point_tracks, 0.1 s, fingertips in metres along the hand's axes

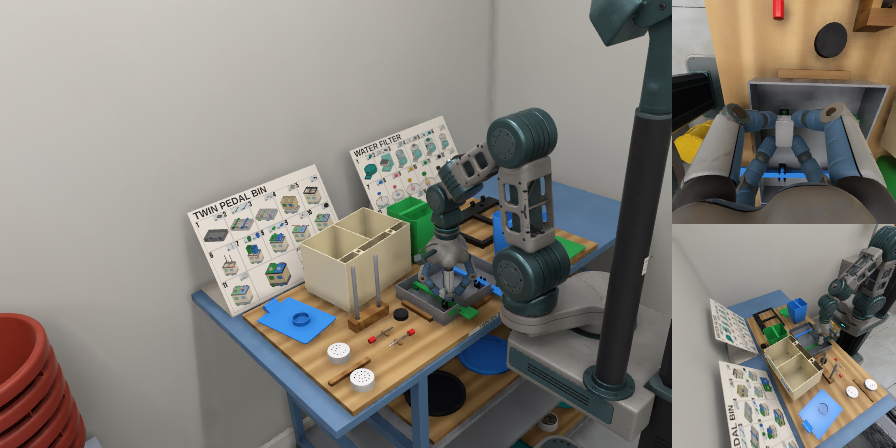R 279 164 1441, 10 88 47, 9 -48 87, 29, tips 0 -24 156, 26 0 156, 0 25 156, -25 0 156. Base. Camera 926, -10 -87 -48
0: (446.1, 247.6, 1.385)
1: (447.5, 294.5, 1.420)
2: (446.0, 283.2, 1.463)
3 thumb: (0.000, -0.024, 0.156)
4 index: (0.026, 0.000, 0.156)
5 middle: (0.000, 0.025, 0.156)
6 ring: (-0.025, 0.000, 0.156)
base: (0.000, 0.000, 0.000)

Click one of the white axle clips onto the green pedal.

0: (446.9, 249.8, 1.387)
1: (447.3, 294.9, 1.429)
2: (446.1, 287.0, 1.459)
3 thumb: (0.000, -0.002, 0.144)
4 index: (-0.006, 0.000, 0.137)
5 middle: (0.000, -0.008, 0.136)
6 ring: (0.007, 0.000, 0.137)
